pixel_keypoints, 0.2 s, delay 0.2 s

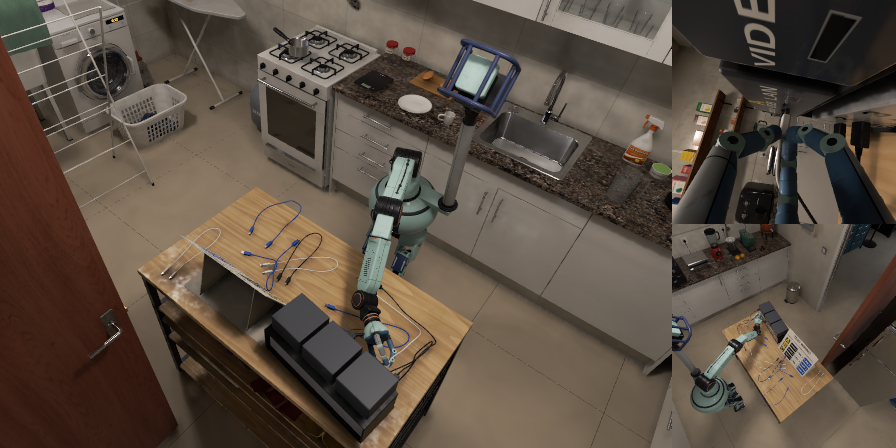R 165 454 1557, 24 69 -68, 26 63 73, 3, tips 0 -11 146, 8 6 145, -1 8 143. Base. Camera 1574, 6 -69 -72

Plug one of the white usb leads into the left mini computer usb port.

R536663496545707491549714500t500523485i474484477m520481481 B500500500
